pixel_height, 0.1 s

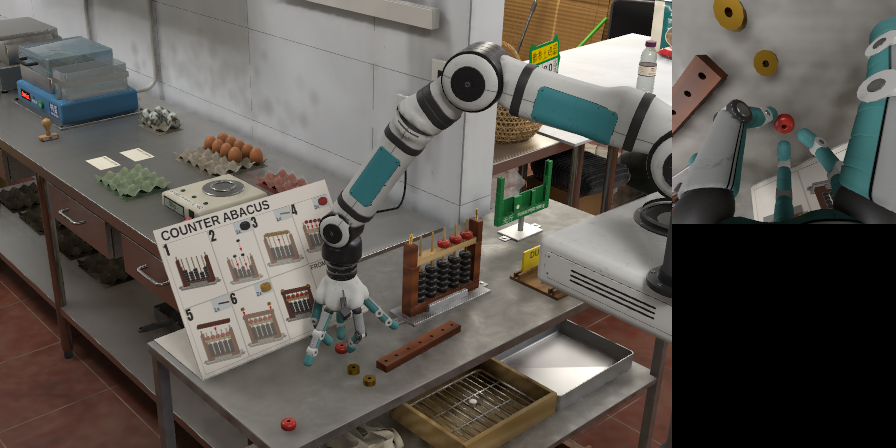R 7 961 1560, 0 100 0, -63 0 78, 37, tips 0 -26 147, 112 -37 129, 16 21 147, -16 22 147, -109 -35 133. Base. Camera 987, 0 41 91, 100 0 0

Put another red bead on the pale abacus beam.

R341345014500500500490t500505500i500500500m496495500r503496500l496499496 B500500500
